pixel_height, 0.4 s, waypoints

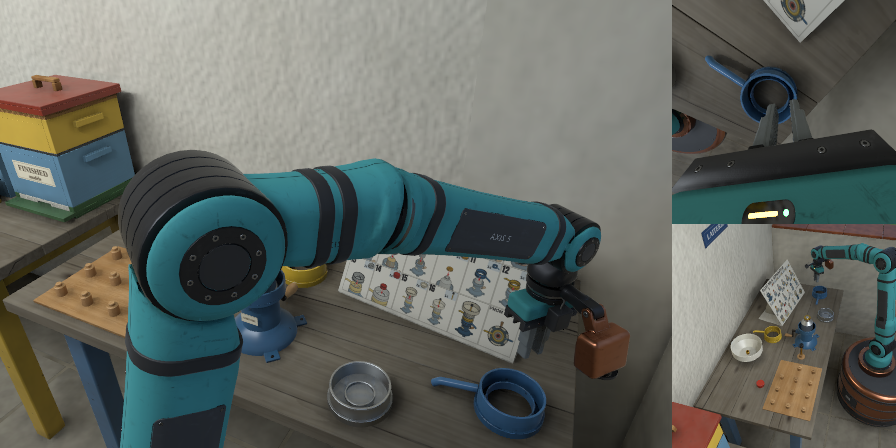R 335 606 618, -1 100 0, 93 1 37, 18. Camera 724, 0 50 87, 100 0 0

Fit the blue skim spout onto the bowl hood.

R542367079500500499500
